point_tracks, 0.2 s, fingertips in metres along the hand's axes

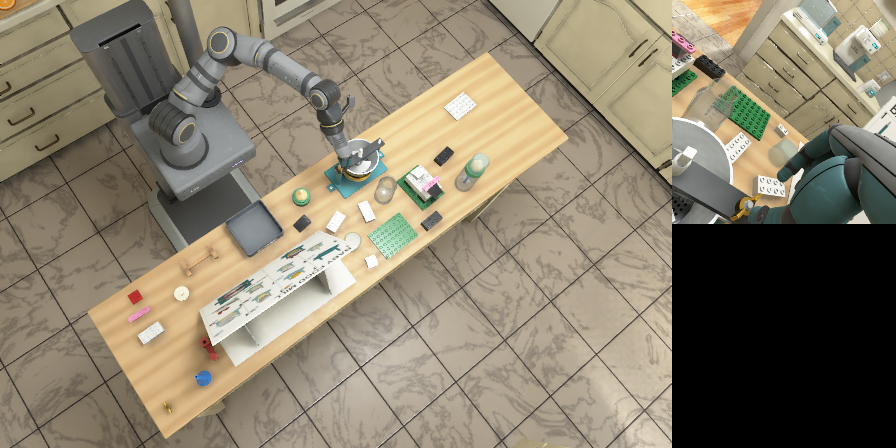R 17 -183 1464, -6 31 95, 42 87 -26, 19, tips 16 18 105, 12 62 106, 6 37 62. Base. Camera 1500, 7 -32 -95
0: (344.1, 139.0, 1.351)
1: (338.0, 153.1, 1.469)
2: (343.8, 164.5, 1.459)
3 thumb: (0.016, 0.018, 0.105)
4 index: (0.012, 0.062, 0.106)
5 middle: (0.006, 0.037, 0.062)
base: (0.000, 0.000, 0.000)

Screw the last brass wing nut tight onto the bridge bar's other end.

0: (345.1, 134.1, 1.325)
1: (339.0, 149.3, 1.443)
2: (344.4, 159.9, 1.434)
3 thumb: (0.014, 0.019, 0.105)
4 index: (0.013, 0.059, 0.106)
5 middle: (0.005, 0.037, 0.062)
